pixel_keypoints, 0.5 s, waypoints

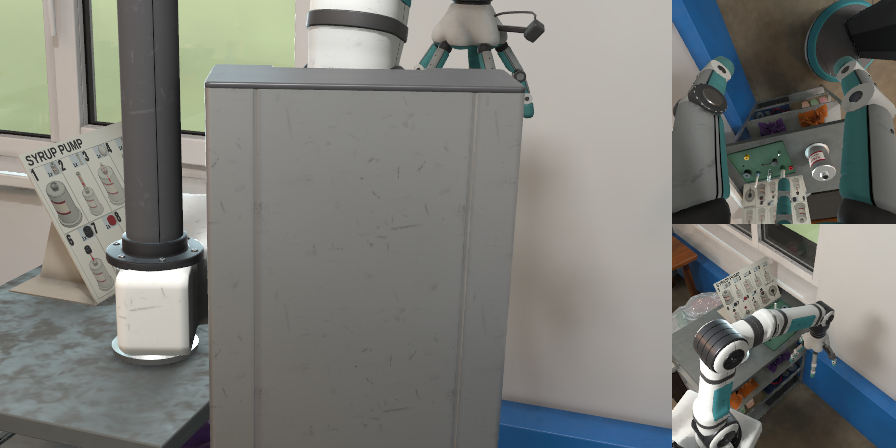R 186 -167 1466, -2 96 29, -100 -1 -3, 158, tips 0 -90 147, 85 -28 147, 53 73 147, -53 73 147, -85 -28 147. Base. Camera 692, 2 -96 -29

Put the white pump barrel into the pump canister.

R632200500 B613386665
